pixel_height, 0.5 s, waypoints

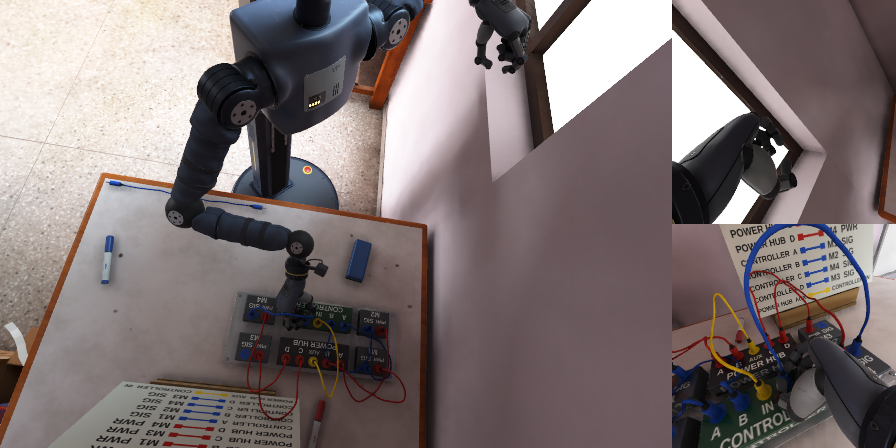R 73 993 93, 49 71 -50, -71 -1 -71, 3, tips 20 34 107, 19 58 108, 7 46 62, -10 43 55, -22 42 51. L 412 507 546, 31 87 -39, -54 50 67, 12, tips 17 -28 106, 17 -66 108, 6 -43 74, -10 -40 66, -21 -39 60. Base. Camera 1044, 15 92 36, 99 -16 0

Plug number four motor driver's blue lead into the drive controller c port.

R304320062501500499507t500496500i500505500m500499500r500500500l501500499 L496072537500500500499t499500499i500500500m500500500r500500500l501500500 B500500500
